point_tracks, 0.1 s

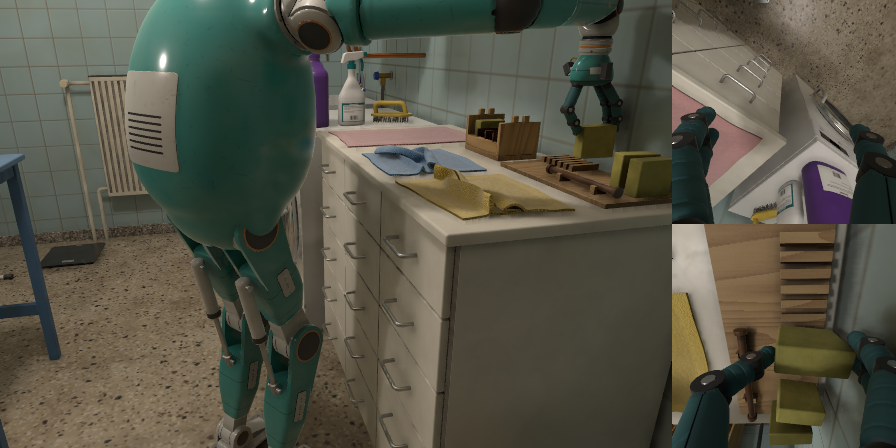R 523 -204 1046, 2 94 34, 96 -11 24, 68, tips 0 -15 144, 12 69 147, -12 70 144. L -170 -439 1543, 10 89 44, -77 -21 61, 126, tips 0 75 145, 12 -74 147, -12 -74 147. Base. Camera 1133, -1 -94 -34
0: (591.3, 67.2, 1.005)
1: (564.7, 127.8, 1.035)
2: (599.7, 125.4, 1.057)
3: (0.000, -0.015, 0.144)
4: (0.012, 0.069, 0.147)
5: (-0.012, 0.070, 0.144)
10: (274.8, 41.7, 1.491)
11: (264.7, 81.4, 1.587)
12: (297.6, 83.1, 1.499)
13: (0.000, 0.075, 0.145)
14: (0.012, -0.074, 0.147)
15: (-0.012, -0.074, 0.147)
base: (0.000, 0.000, 0.000)

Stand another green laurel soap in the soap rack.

0: (587.4, 49.0, 0.999)
1: (563.9, 110.3, 1.031)
2: (593.1, 108.6, 1.049)
3: (0.000, -0.004, 0.140)
5: (-0.012, 0.055, 0.147)
10: (274.7, 41.7, 1.491)
11: (264.6, 81.4, 1.587)
12: (297.5, 83.2, 1.499)
